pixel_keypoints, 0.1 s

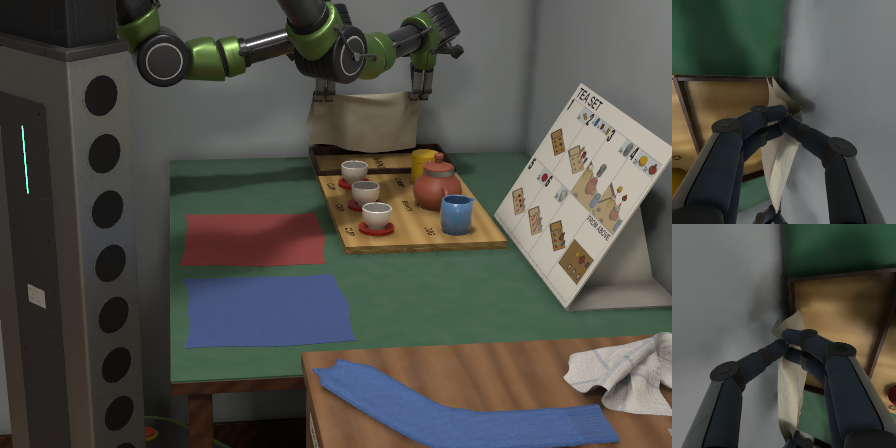R 175 -286 2421, -7 70 71, 12 71 -69, 0, tips 0 -5 141, 12 6 144, -12 6 144. L -30 -280 2391, -8 70 71, -12 -71 69, 0, tips 0 4 141, 12 -6 144, -12 -6 144. Base. Camera 763, 2 -93 -36

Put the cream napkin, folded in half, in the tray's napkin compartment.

R597240505589302505590310505t500518490i500485493m500485493 L500241505496303505497312505t500482489i500514493m500516492 B500500500
